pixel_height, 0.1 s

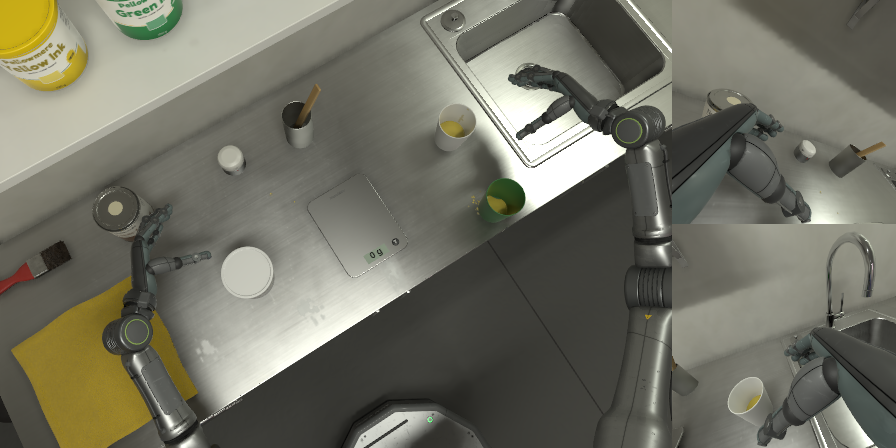R 408 1080 525, -75 67 -2, -3 0 100, 114, tips 17 -12 147, 25 124 148, 4 125 149, -15 125 145, -34 123 122. L -332 1130 246, 67 42 60, 67 0 -75, 114, tips 18 13 147, 25 -124 148, 5 -125 149, -15 -125 145, -33 -119 124. Camera 1267, 0 97 23, 100 0 0

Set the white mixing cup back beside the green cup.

done
